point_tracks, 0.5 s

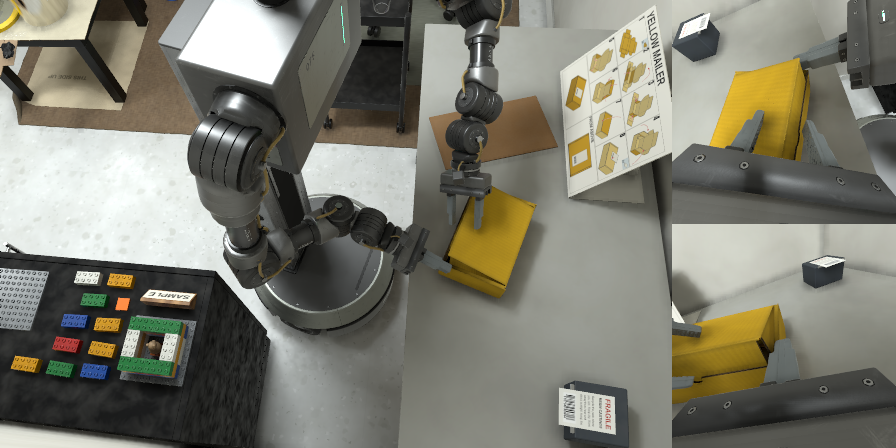R 262 104 1267, 88 46 8, -41 85 -34, 0. L 313 -6 1285, 7 94 34, -80 -16 58, 55. Base. Camera 2101, -7 -41 -91
0: (400.5, 243.5, 1.257)
1: (445.7, 262.8, 1.270)
2: (442.9, 270.1, 1.264)
10: (464.7, 172.5, 1.244)
11: (449.6, 218.1, 1.307)
12: (478.4, 222.9, 1.263)
base: (0.000, 0.000, 0.000)

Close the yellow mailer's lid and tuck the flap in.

0: (394.0, 247.4, 1.219)
1: (440.4, 267.3, 1.234)
2: (437.5, 274.8, 1.227)
10: (457.7, 177.2, 1.275)
11: (443.2, 221.4, 1.338)
12: (470.9, 226.3, 1.295)
